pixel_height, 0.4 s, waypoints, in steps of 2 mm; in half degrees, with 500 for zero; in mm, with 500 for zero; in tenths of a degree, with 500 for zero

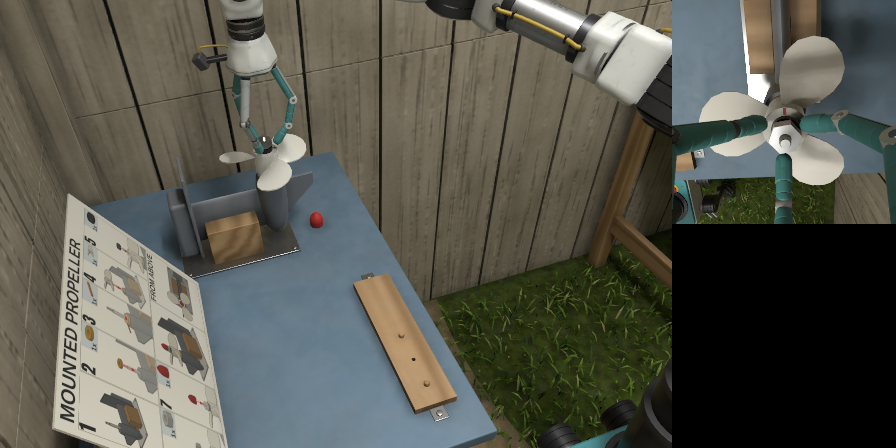R -160 584 902, 0 100 0, 24 0 97, 33, tips 0 -23 199, 20 12 199, -20 11 199. Base. Camera 1583, -3 66 75, 100 5 0

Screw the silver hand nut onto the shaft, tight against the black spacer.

R263140500500391500495t500503500i497498500m503498500 B500500500
